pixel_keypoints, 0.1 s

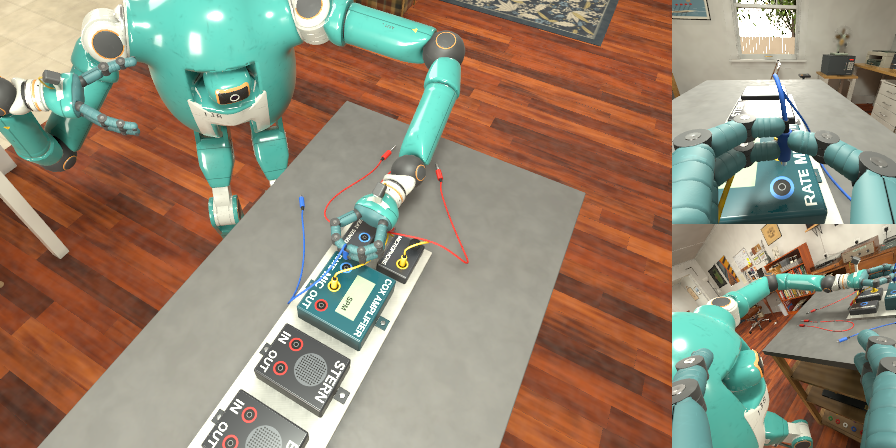R -413 -258 906, 97 -7 23, 12 97 -21, 126, tips 0 -75 146, 12 74 147, -12 74 147. L 17 55 856, -58 70 -42, -81 -45 37, 3, tips 0 11 129, 12 -8 130, -12 -10 131. Base. Camera 849, 1 -59 -81

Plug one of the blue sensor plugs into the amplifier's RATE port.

R228307500 L542478502504539501512546503t500478481i500519487m500521487 B500500500
